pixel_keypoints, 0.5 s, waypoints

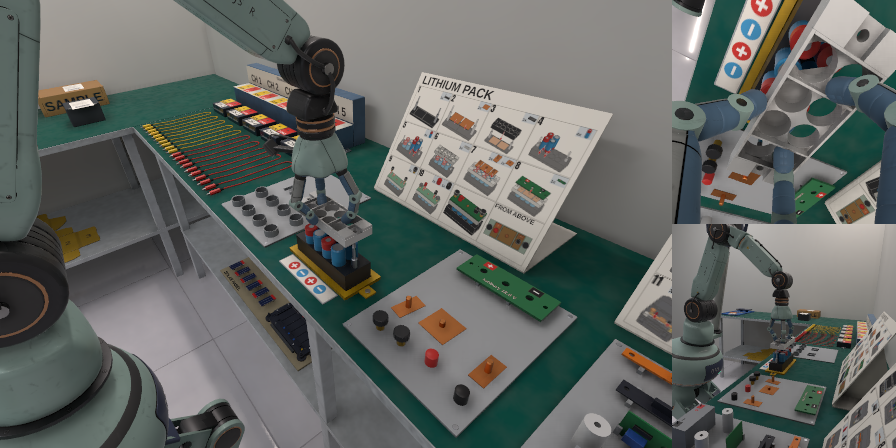R -21 -20 680, 6 82 57, 80 -39 46, 54, tips 0 -23 146, 36 21 146, -35 20 147. Base. Camera 490, -5 -82 -57

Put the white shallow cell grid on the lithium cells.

R481401509472502513500483503t500505498i489496498m511496498 B500500500
